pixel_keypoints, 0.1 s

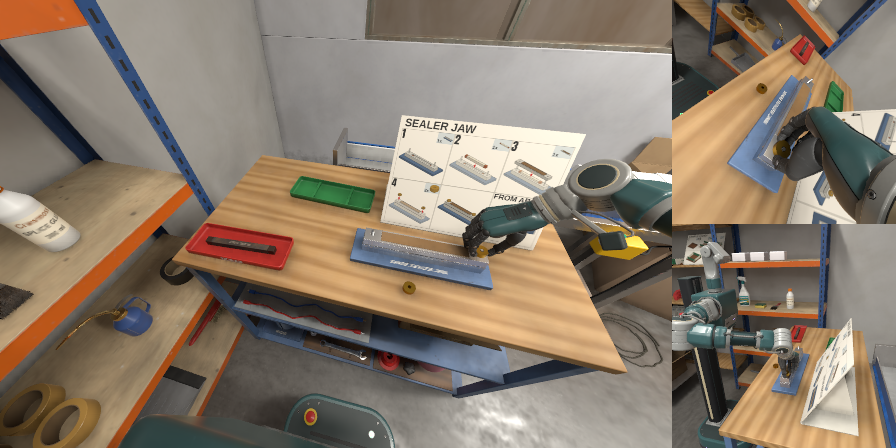R 343 64 526, 1 66 75, -99 -12 12, 21, tips 14 29 124, 21 65 125, 4 66 125, -13 60 122, -28 61 109. Base. Camera 520, 0 -66 -75

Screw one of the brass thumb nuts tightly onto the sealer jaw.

R673487499650544495638535505t503520493i499488496m501492497r500500500l500500500 B500500500
